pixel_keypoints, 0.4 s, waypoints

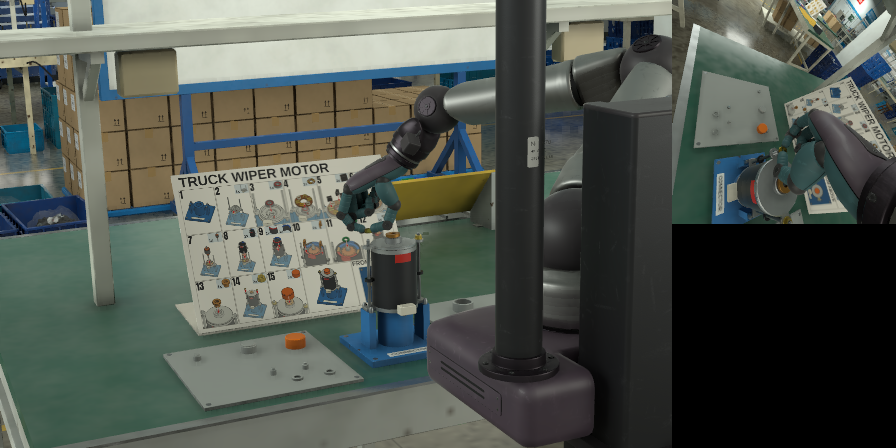R 51 17 1844, 2 97 24, -98 -4 22, 2, tips 18 34 107, 18 56 108, 7 44 64, -10 42 58, -22 41 52. Base. Camera 662, -3 -97 -24

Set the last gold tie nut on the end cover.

R529414501534521501525520500t500504498i500496498m500500500r500500500l500500500 B500500500
